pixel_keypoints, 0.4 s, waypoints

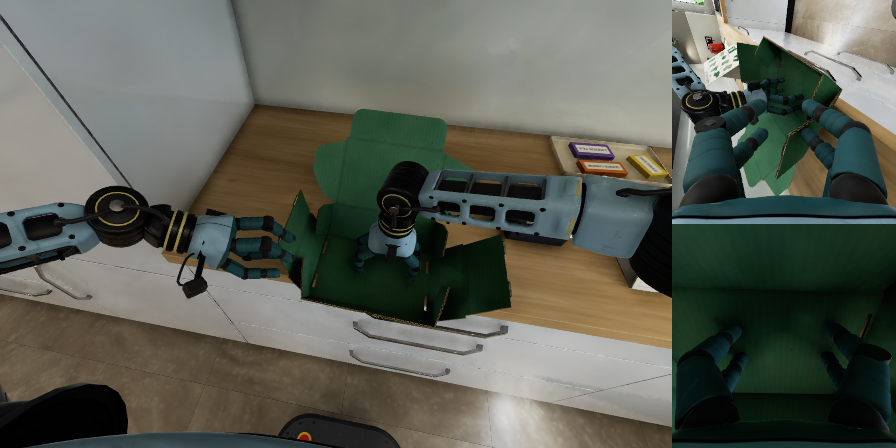R 102 84 626, 0 60 80, 98 14 -11, 87, tips 19 -52 131, 19 51 131, -19 52 131, -19 -51 131. L -92 51 488, 86 27 43, -50 54 67, 36, tips 18 26 131, 19 -26 131, -19 -26 131, -19 28 131. Base. Head 10 53. Camera 565, 0 -61 -80

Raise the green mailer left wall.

R557515515523557512572570514t500500500i500499501m500495501r500495499 L425534474490573480509547470t500500500i500500500m500500500r500497500 B500500500 E499497
